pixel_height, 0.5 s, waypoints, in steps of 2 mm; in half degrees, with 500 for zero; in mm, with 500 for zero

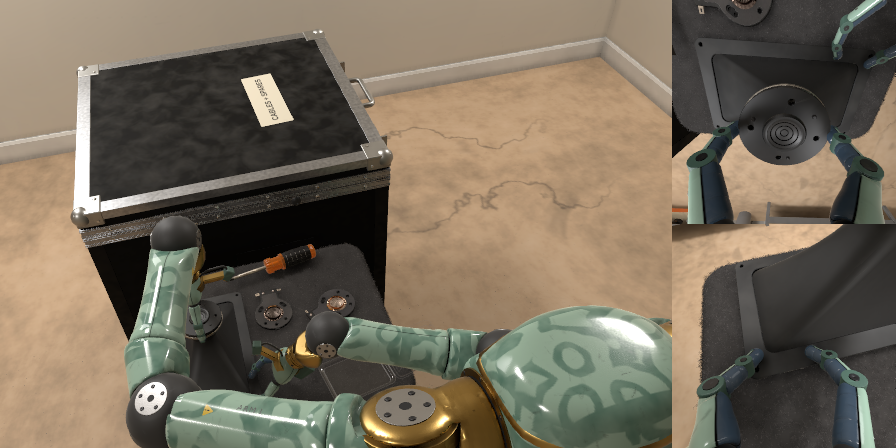R -155 864 531, -71 70 -5, -7 0 100, 33, tips 0 -22 96, 0 22 97. L -235 777 600, 0 100 0, 26 0 -97, 63, tips 0 37 96, 0 -37 97. Camera 1617, -2 70 72, 100 3 0

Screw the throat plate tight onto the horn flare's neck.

R253388373500500499508t500494501i500503501 L199317420499451500513t500506500i500493500
